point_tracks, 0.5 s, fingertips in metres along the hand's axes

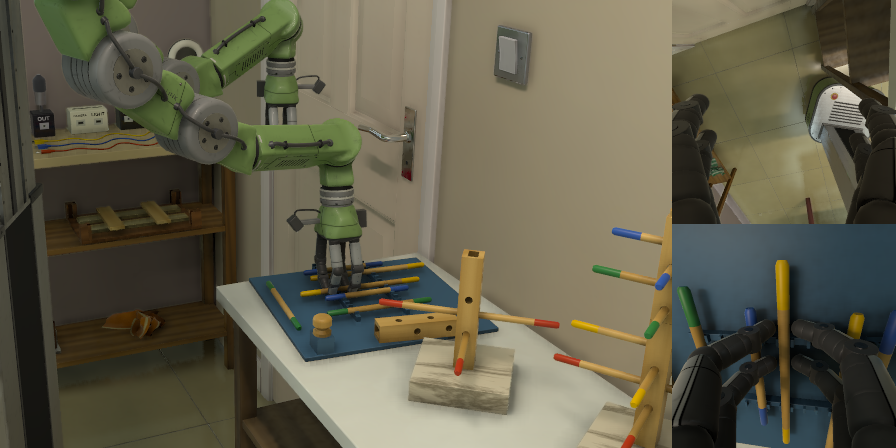R 5 110 1659, 2 98 22, -36 -20 91, 13, tips 19 -15 147, 18 15 147, -18 15 147, -18 -15 146. L -115 -164 1934, -3 94 35, 14 35 -93, 126, tips 18 74 147, 18 -74 147, -18 -74 147, -18 74 147. Base. Camera 712, 3 -94 -35
0: (336.5, 219.1, 1.632)
1: (341.4, 287.3, 1.644)
2: (334.6, 282.5, 1.674)
3 thumb: (0.019, -0.015, 0.147)
4 index: (0.018, 0.015, 0.147)
5 middle: (-0.018, 0.015, 0.147)
6 ring: (-0.018, -0.015, 0.146)
10: (279.9, 86.9, 1.892)
11: (282.9, 153.9, 1.866)
12: (276.6, 134.8, 2.001)
13 thumb: (0.018, 0.074, 0.147)
14 index: (0.018, -0.074, 0.147)
15 middle: (-0.018, -0.074, 0.147)
16 ring: (-0.018, 0.074, 0.147)
base: (0.000, 0.000, 0.000)

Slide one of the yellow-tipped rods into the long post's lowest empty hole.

0: (336.3, 219.6, 1.632)
1: (339.8, 286.8, 1.650)
2: (335.8, 283.9, 1.668)
3 thumb: (0.019, -0.010, 0.147)
4 index: (0.018, 0.010, 0.147)
5 middle: (-0.018, 0.009, 0.147)
6 ring: (-0.018, -0.009, 0.147)
10: (280.0, 86.9, 1.892)
11: (282.9, 153.9, 1.866)
12: (276.6, 134.8, 2.001)
